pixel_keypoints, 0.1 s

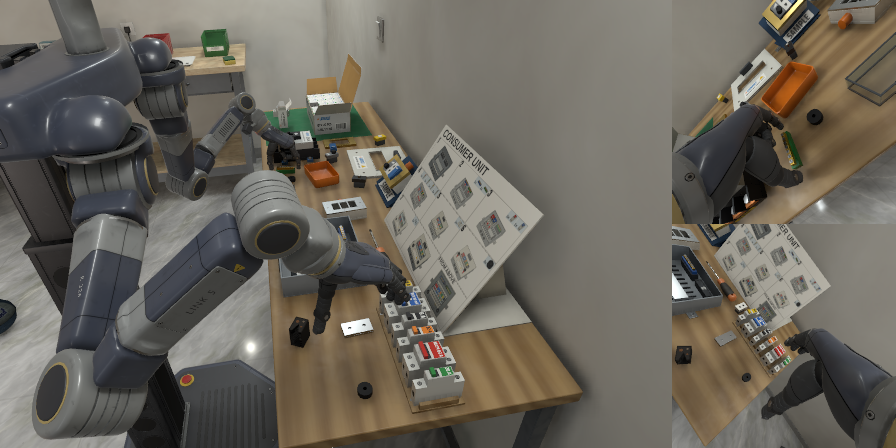R 26 116 596, 4 83 56, 81 -35 46, 96, tips 15 -12 123, 21 106 124, 4 106 125, -13 107 122, -28 104 102. L -171 -194 1424, 4 83 56, -100 4 2, 51, tips 15 -1 124, 15 -92 126, 6 -44 74, -10 -40 66, -22 -39 59. Base. Camera 656, -4 -83 -56

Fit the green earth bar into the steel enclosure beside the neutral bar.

R516518500 L444362500439413500457412500t500498500i500501500m500500500r500500500l500500500 B500500500
